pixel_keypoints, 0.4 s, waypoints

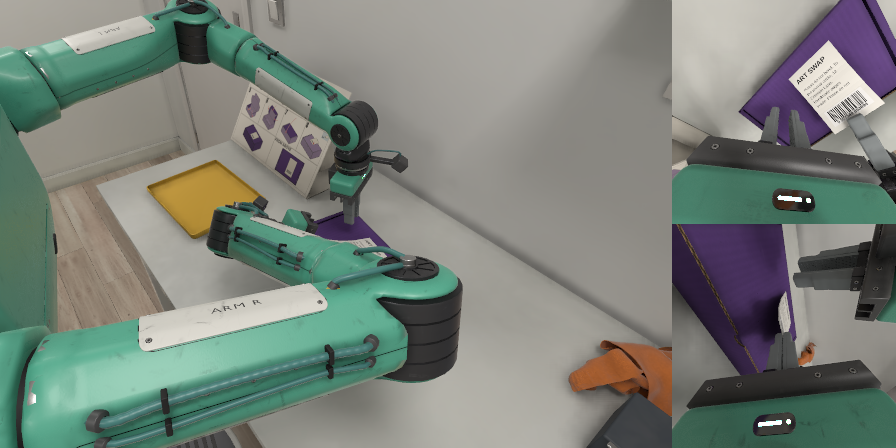R -2 50 767, 82 18 54, 43 -82 -38, 0. L 33 -20 839, 2 74 67, -41 62 -67, 16. Base. Camera 660, 2 -76 -65

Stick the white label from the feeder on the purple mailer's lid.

R440535512493554511497542511 L534456467529533469536516470 B500500500
